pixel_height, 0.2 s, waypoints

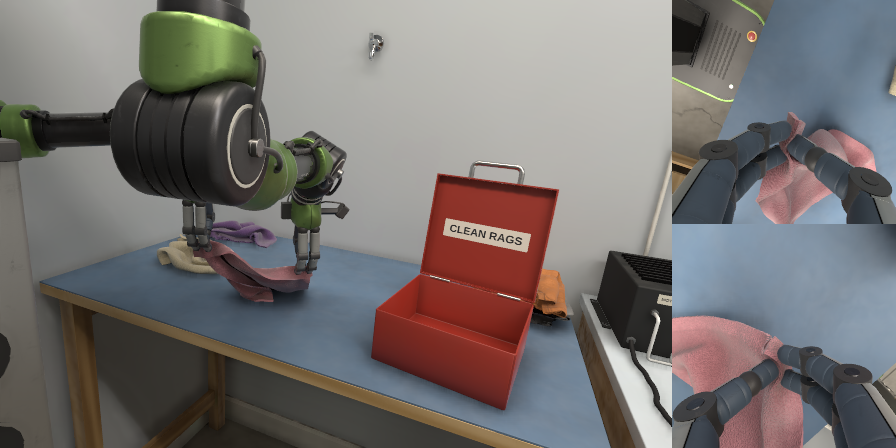R -45 290 762, 2 100 5, 33 5 -94, 0, tips 0 -13 144, 12 3 146, -12 3 146. L -240 251 749, 3 100 5, 2 -6 100, 0, tips 0 11 145, 12 -2 147, -12 -4 147. Base. Camera 397, 2 25 97, 100 -7 0

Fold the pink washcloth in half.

R309236172507519499500t500522488i500481489m500482490 L206216196507510499500t500475486i500520489m500520489 B500500500
